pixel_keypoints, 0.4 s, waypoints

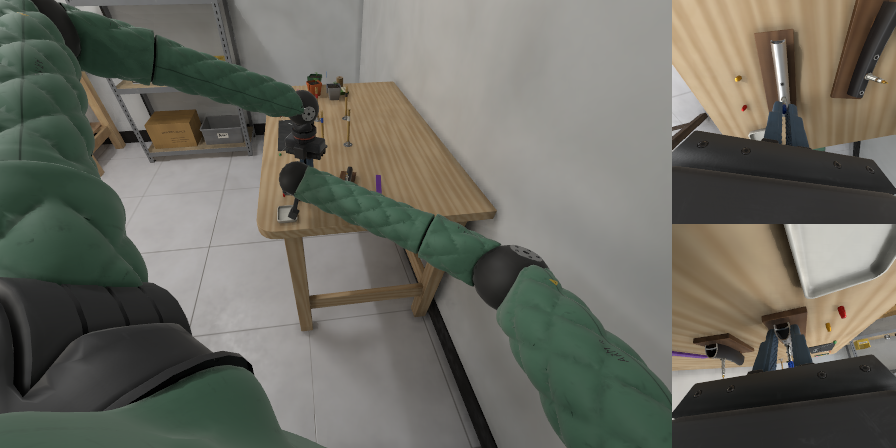R -92 -104 922, 3 4 100, -100 -2 3, 19. L -90 -161 910, 0 71 70, 94 25 -25, 7. Camera 599, 0 -71 -70

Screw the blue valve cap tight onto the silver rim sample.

R465441502474452502468451501 L468371500475426495467420505
